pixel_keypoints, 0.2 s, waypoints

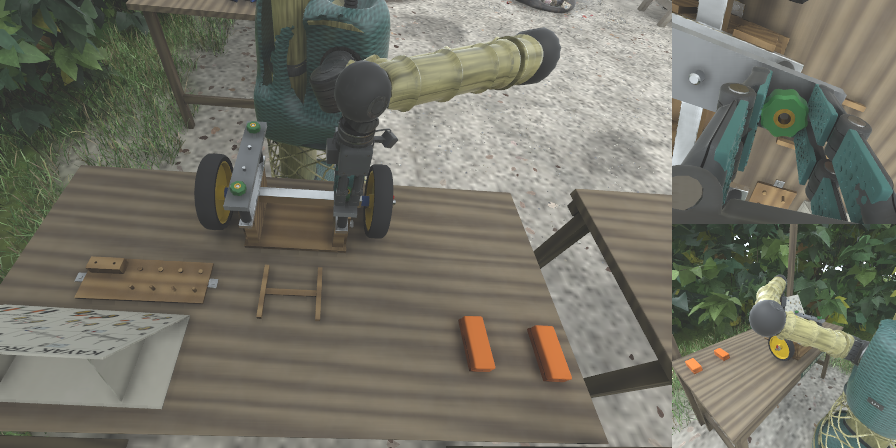R 23 -69 672, -8 57 82, 7 82 -57, 30. Base. Camera 768, 8 -57 -82

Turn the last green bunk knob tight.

R517386502514441497506462505 B500500500
